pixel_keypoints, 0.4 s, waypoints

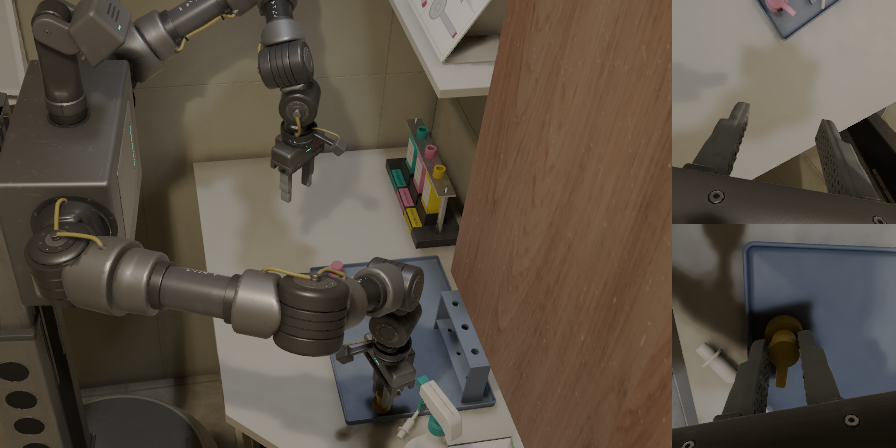R 86 312 1581, -6 74 67, -45 -62 64, 24. L -79 -73 1719, -6 74 67, -59 51 -62, 54. Base. Camera 1327, 6 -74 -67

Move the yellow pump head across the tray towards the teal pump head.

R553685499548754504543741494 L462371501448457501471431501 B500500501
